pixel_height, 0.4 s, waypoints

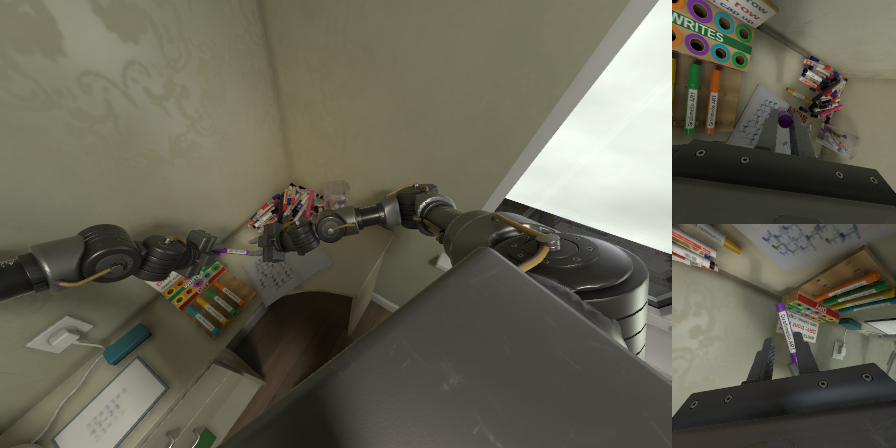R -263 592 403, -84 51 17, 6 40 -92, 27. L -353 559 372, 6 79 61, 44 -57 69, 17. Base. Camera 758, 0 76 65, 100 0 0

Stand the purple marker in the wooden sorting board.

R244264132478530491500 L198261202477492547483 B500500500
